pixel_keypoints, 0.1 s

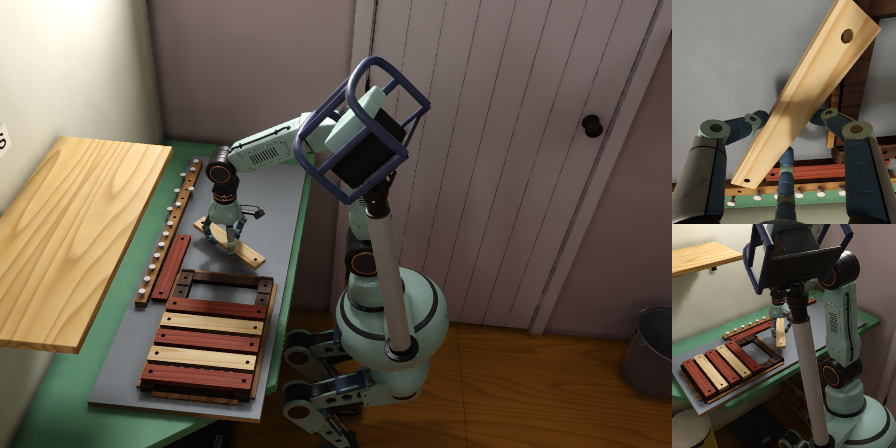R -291 46 1736, -6 75 66, -65 47 -60, 54, tips 0 -28 147, 31 22 148, -31 22 148. Base. Camera 1262, 6 -76 -65

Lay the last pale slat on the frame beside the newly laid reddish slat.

R388484485397526484384545487t500515494i494492498m505492499 B500500500
